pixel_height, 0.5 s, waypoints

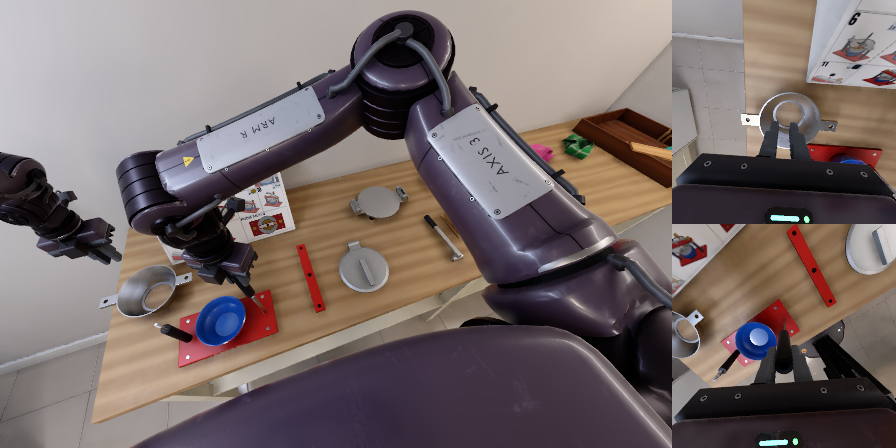R -205 477 209, 0 100 0, 98 0 -18, 20. L -574 544 294, 1 100 0, 94 0 34, 15. Base. Head -20 53. Camera 725, 0 80 60, 100 0 0

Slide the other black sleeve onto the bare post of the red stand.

R239280235500500500480 L110257181 B500500500
